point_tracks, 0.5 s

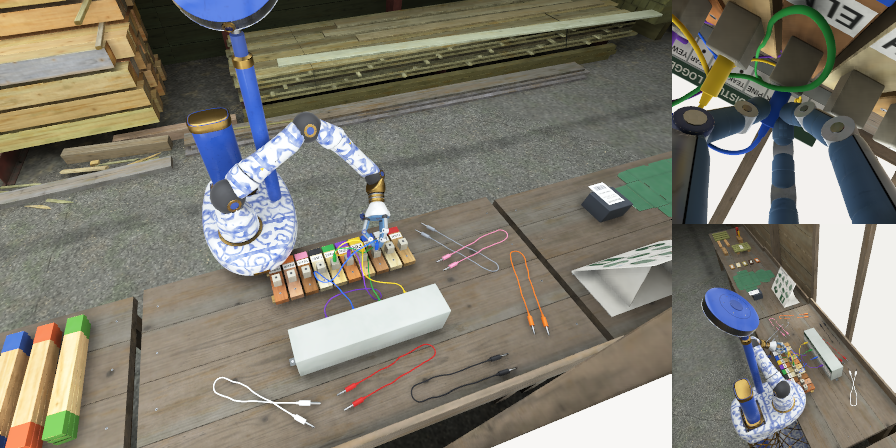R 157 69 1230, 5 98 -19, 100 -4 5, 4, tips 0 -21 145, 6 1 147, -3 1 145. Base. Camera 1092, -3 -64 -77
0: (376.3, 209.6, 1.253)
1: (375.3, 242.2, 1.229)
2: (382.0, 242.0, 1.231)
3: (0.000, -0.021, 0.145)
4: (0.006, 0.001, 0.147)
5: (-0.003, 0.001, 0.145)
base: (0.000, 0.000, 0.000)

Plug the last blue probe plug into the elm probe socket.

0: (376.3, 209.2, 1.251)
1: (375.0, 241.9, 1.228)
2: (382.4, 241.6, 1.229)
3: (0.000, -0.032, 0.143)
4: (0.003, 0.002, 0.142)
5: (-0.004, 0.002, 0.143)
